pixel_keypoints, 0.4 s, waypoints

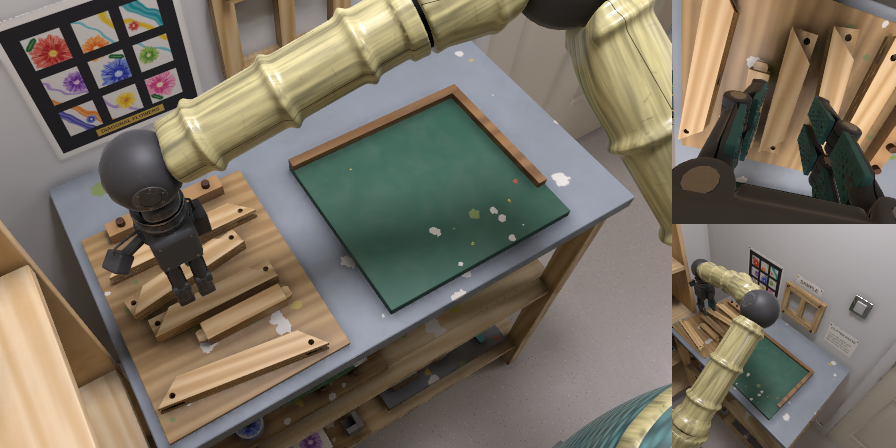R -203 69 860, 1 55 84, -50 -72 48, 42. Base. Camera 890, 0 -55 -84

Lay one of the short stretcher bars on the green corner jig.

R313566566341651560325601557 B500500500
